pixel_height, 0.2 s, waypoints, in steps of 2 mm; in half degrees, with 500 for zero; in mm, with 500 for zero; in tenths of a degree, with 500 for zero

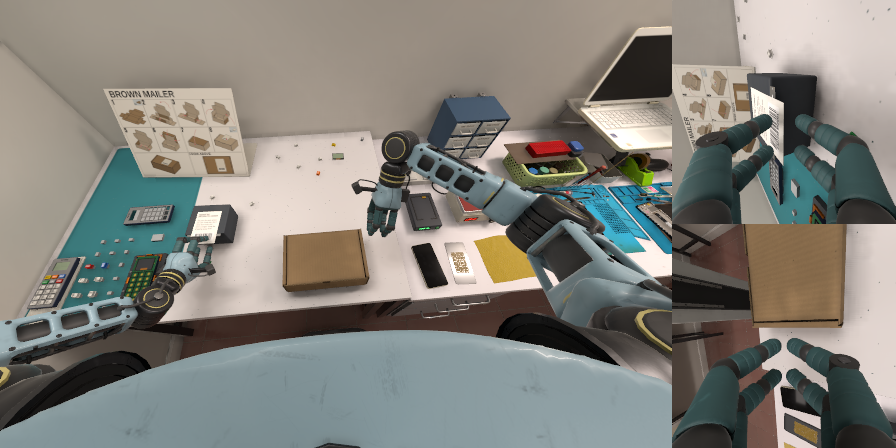R 112 537 289, -14 87 -48, -4 48 88, 4, tips 18 -10 131, 19 11 131, -19 10 131, -19 -10 131. L -401 608 274, -4 50 87, 3 87 -50, 22, tips 19 19 131, 19 -19 131, -19 -19 131, -19 19 131. Base. Camera 1486, 0 87 50, 100 0 0

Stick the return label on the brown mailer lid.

R376229475500500500499t500500500i500500500m500500500r500500500 L201238439500500500501t500500500i500499500m500500500r500500500 B500500500
